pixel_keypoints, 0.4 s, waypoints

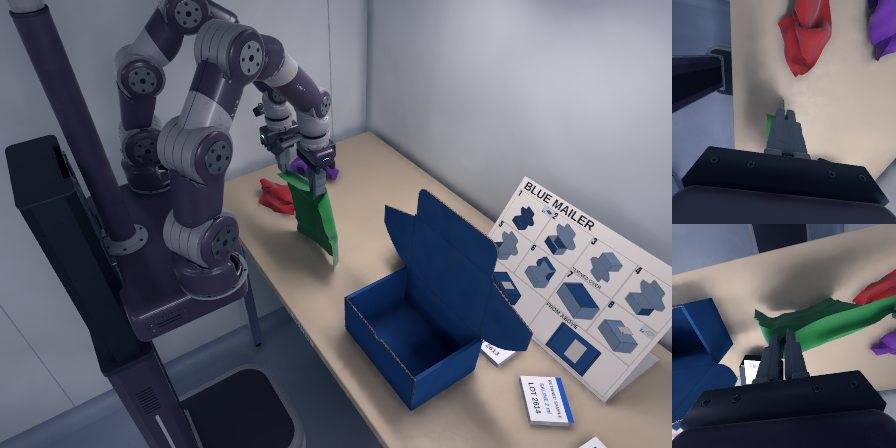R -45 -87 1165, 2 76 65, -52 -55 65, 10. L -142 -158 1319, 2 76 65, 85 -35 39, 2. Base. Camera 951, -3 -75 -66

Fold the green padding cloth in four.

R464369470470440474465433470 L428344472439403476428408473 B500500500
